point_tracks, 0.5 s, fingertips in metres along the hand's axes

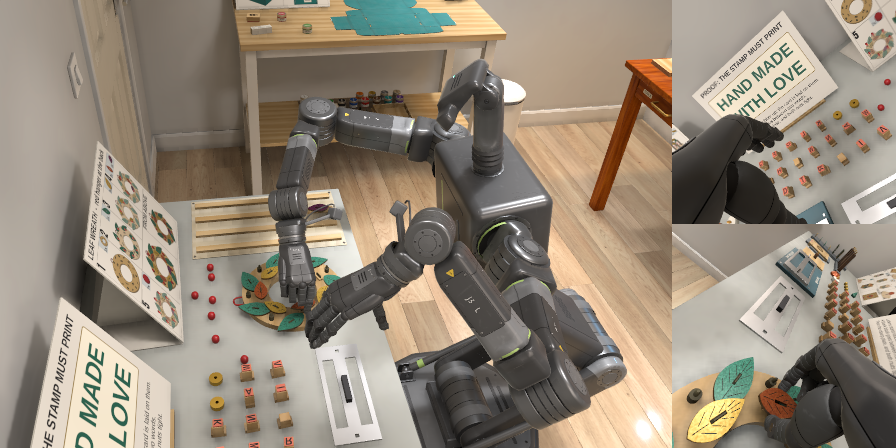R -69 174 1452, -1 84 54, 22 53 -82, 15, tips 15 25 125, 15 66 125, 6 43 70, -10 41 62, -21 39 56. L 20 167 1065, -6 78 62, 98 -6 17, 96, tips 15 12 123, 21 -106 124, 4 -106 125, -13 -107 122, -28 -104 102. Base. Camera 1898, 3 -78 -62
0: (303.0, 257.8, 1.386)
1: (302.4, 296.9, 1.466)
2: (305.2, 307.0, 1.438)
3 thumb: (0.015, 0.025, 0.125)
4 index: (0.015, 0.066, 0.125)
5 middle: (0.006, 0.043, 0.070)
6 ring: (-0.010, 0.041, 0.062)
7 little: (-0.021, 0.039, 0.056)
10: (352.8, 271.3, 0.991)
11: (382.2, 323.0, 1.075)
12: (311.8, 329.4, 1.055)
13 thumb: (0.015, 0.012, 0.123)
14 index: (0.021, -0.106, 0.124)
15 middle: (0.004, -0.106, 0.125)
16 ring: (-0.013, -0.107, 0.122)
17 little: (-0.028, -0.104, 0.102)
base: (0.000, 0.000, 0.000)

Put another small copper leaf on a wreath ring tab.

0: (303.2, 260.2, 1.390)
1: (303.1, 301.1, 1.464)
2: (304.9, 307.0, 1.447)
3 thumb: (0.016, 0.028, 0.124)
4 index: (0.015, 0.064, 0.124)
7 little: (-0.021, 0.039, 0.055)
10: (352.8, 271.2, 0.991)
11: (382.1, 322.9, 1.075)
12: (311.7, 329.3, 1.055)
